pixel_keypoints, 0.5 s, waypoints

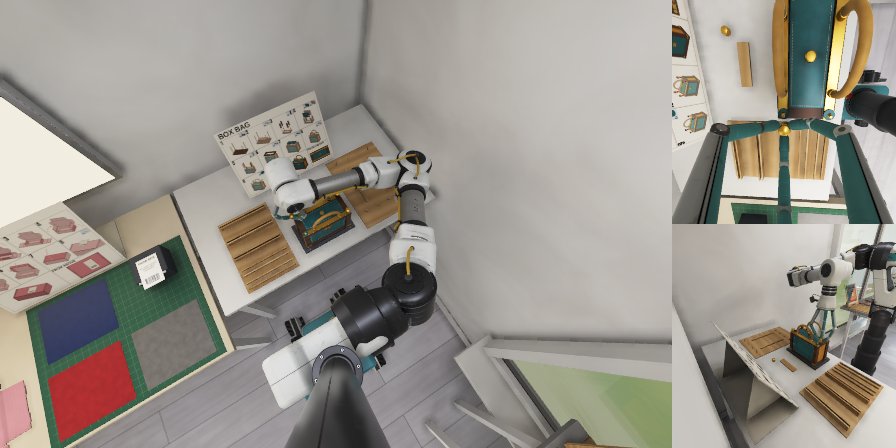R -159 -31 1027, -6 33 94, 0 94 -33, 14, tips 0 -14 198, 12 7 199, -11 7 199. Base. Camera 1117, 0 -36 -93

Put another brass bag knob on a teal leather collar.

R452464502455481500455489504t500508498i488493495m511493495 B500500500
